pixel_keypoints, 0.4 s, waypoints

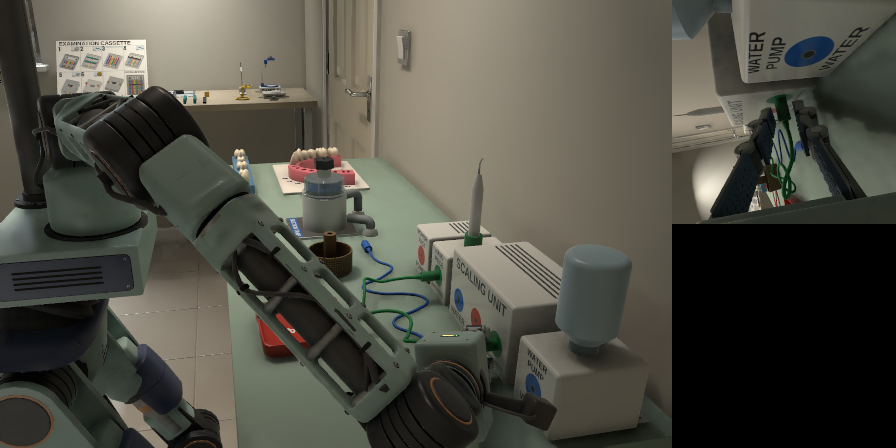R 176 156 730, 39 -2 92, 9 100 -2, 26. Base. Camera 450, 0 -94 -35

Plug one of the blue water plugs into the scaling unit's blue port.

R618708447637652456639710454 B500500500
